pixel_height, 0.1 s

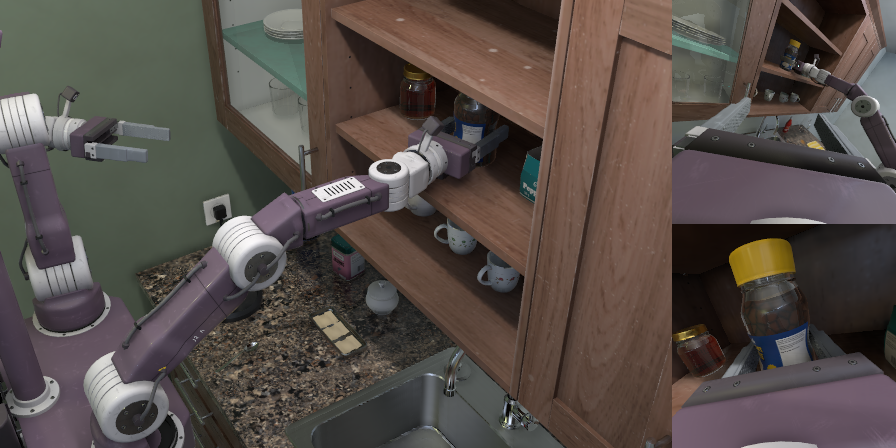R 241 686 1275, 68 0 73, 73 0 -68, 76. L -379 747 1353, 98 7 -17, -16 -16 -97, 110. Camera 1446, -2 57 82, 100 3 0

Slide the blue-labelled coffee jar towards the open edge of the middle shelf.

R481125761500500500490 L152143699500500500500
